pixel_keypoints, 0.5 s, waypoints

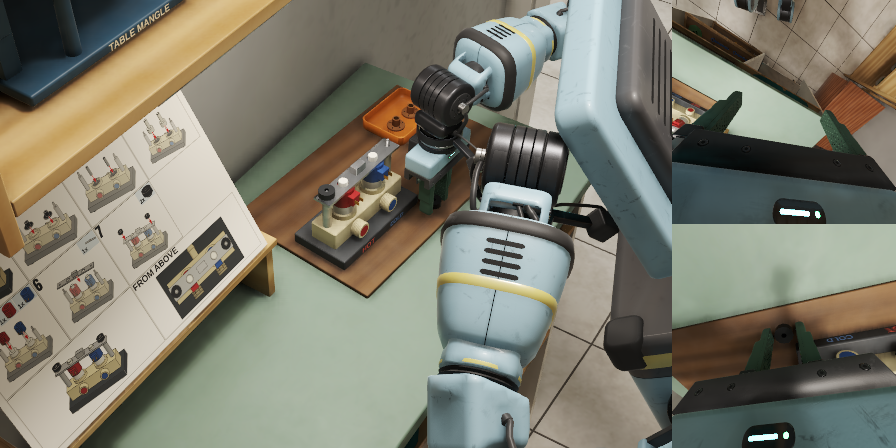R 156 -40 1565, 1 70 71, -62 56 -55, 32. L 175 92 1046, 1 70 71, -26 69 -68, 110. Base. Camera 1110, -1 -70 -71

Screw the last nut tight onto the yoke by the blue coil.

R601377501603452498589473503 L675510500 B500500500
